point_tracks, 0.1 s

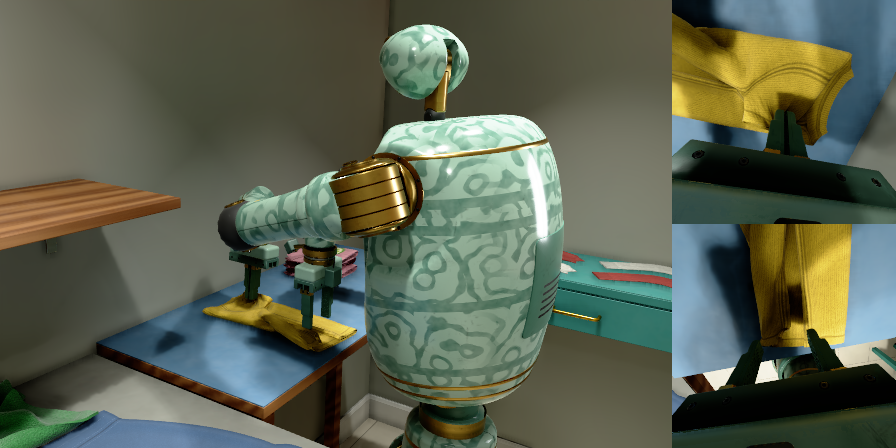R -39 192 1285, -5 97 25, 52 -19 83, 60. L -199 163 1457, -9 98 16, -85 -16 51, 2. Base. Camera 566, 4 -97 -25
0: (318.3, 260.4, 1.255)
1: (305.1, 321.9, 1.252)
2: (326.2, 309.8, 1.318)
10: (253.9, 242.5, 1.438)
11: (246.6, 291.5, 1.463)
12: (254.0, 293.6, 1.452)
base: (0.000, 0.000, 0.000)

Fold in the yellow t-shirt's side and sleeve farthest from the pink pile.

0: (317.8, 253.1, 1.264)
1: (304.8, 314.2, 1.261)
2: (325.9, 302.4, 1.327)
10: (253.9, 242.5, 1.437)
11: (247.0, 291.6, 1.462)
12: (253.7, 293.5, 1.452)
